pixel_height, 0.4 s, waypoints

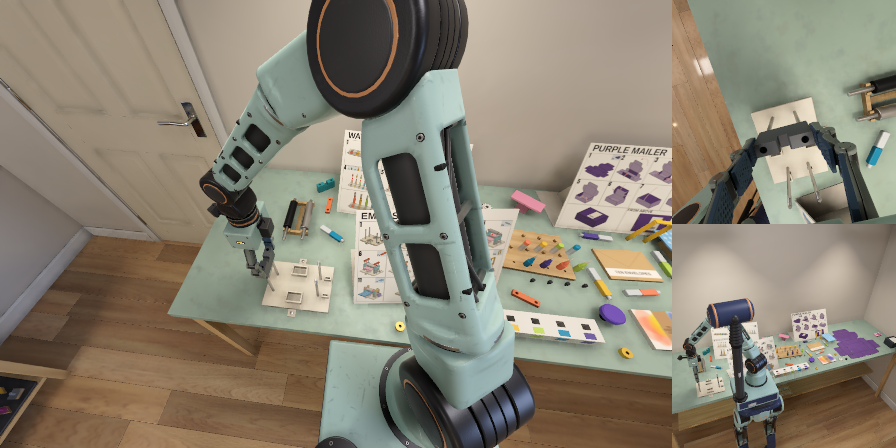R -191 590 328, 1 100 0, 12 0 99, 75. Base. Head 6 53. Camera 756, 0 80 60, 100 0 0

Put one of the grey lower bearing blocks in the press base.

R268266116500500500492
